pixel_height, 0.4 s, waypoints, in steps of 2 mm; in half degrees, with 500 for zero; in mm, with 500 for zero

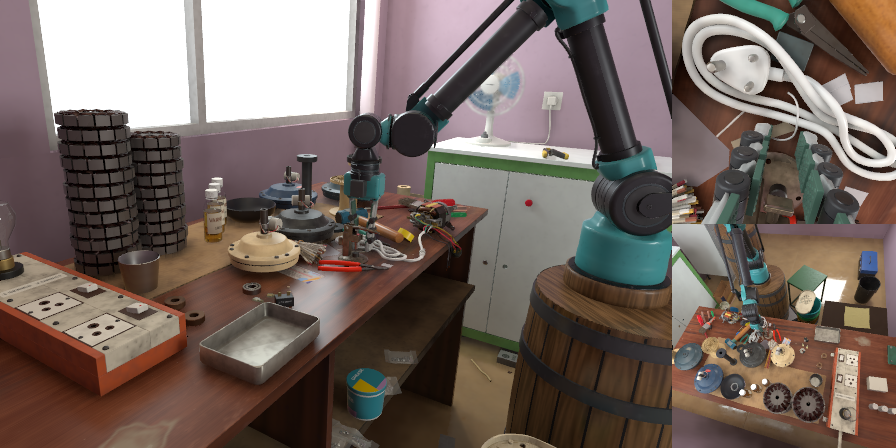R 73 364 1041, 1 100 0, 92 -1 -40, 22. Camera 1152, 1 30 95, 100 -4 0

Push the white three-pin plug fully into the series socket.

R361241393500500500500
